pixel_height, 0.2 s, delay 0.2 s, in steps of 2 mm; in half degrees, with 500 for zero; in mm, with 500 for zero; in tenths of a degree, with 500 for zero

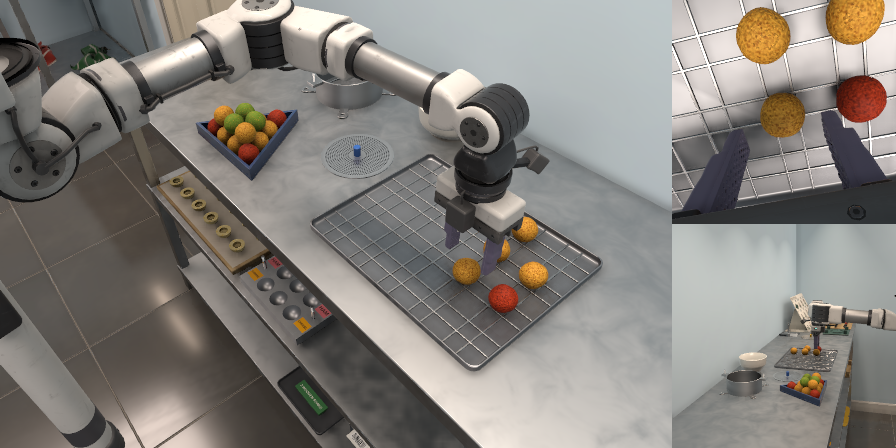R 157 588 544, 0 100 0, 62 0 -78, 57. Base. Camera 1495, -4 69 72, 100 6 0

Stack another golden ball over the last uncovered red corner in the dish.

R468257447500500500500 B500500500
